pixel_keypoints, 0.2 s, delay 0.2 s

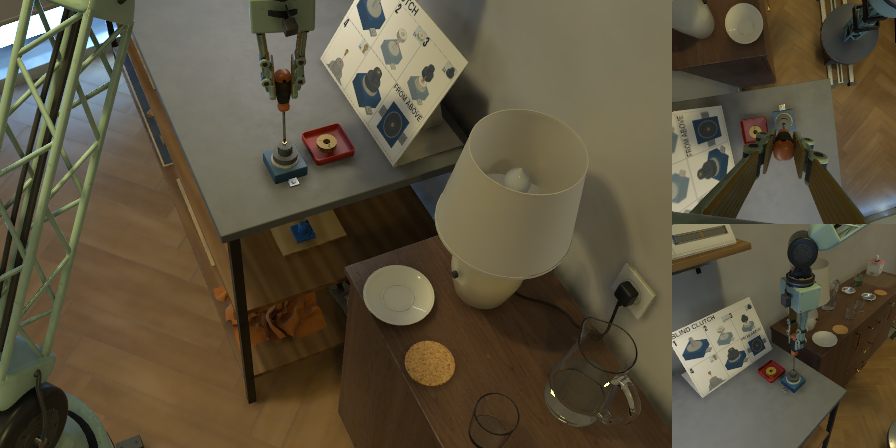R -108 -283 1516, -4 60 80, -99 8 -11, 32. Camera 1266, 4 -62 -78

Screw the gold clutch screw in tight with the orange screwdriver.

R443224503450297498442291506
